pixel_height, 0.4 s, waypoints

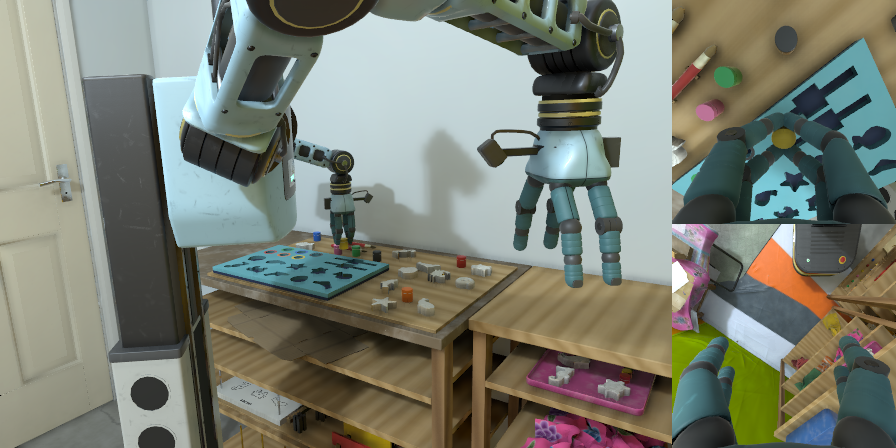R 236 165 535, 0 100 0, -4 0 100, 112, tips 19 -66 131, 19 66 131, -19 66 131, -19 -66 131. L 5 367 1422, 1 100 0, 23 0 -97, 0, tips 19 5 131, 19 -6 131, -19 -6 131, -19 5 130. Base. Camera 452, -1 22 98, 100 4 0

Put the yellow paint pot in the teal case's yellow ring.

R560253288500500500500i500500500m500500500r500500500 L304239081499436501500t500491496i500513494m500513494r500488494 B500500500
